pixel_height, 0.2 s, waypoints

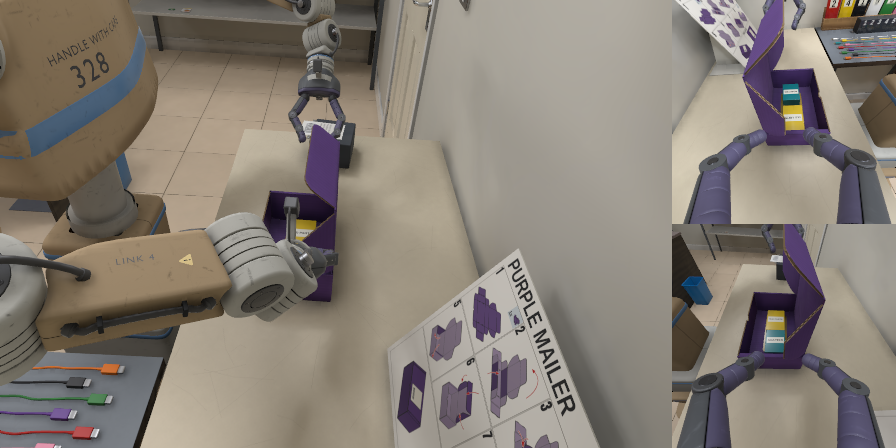R -24 514 516, 7 60 79, 100 -2 -7, 43, tips 0 -31 146, 0 29 146. L -10 513 866, 0 60 -80, -100 2 2, 42, tips 0 31 146, 0 -28 146. Base. Camera 702, 4 66 75, 100 -6 0

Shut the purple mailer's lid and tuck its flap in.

R332258189498497500501i500499500 L341134190502501500501i500498500 B500500500
